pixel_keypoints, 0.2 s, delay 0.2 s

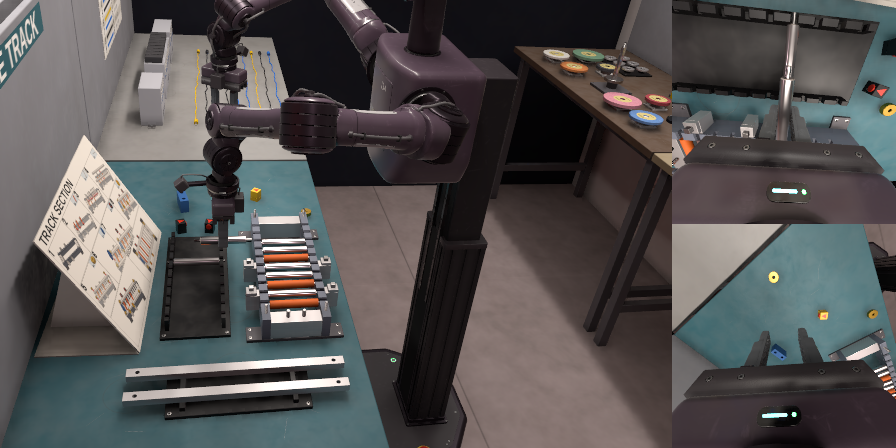R -298 -301 1698, -8 84 53, 93 25 -26, 40. L -253 34 1420, -9 84 53, -17 -54 83, 17. Base. Camera 898, 8 -84 -53

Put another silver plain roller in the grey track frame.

R388266500379328500398335500 L428434538427499532427506542 B500500500
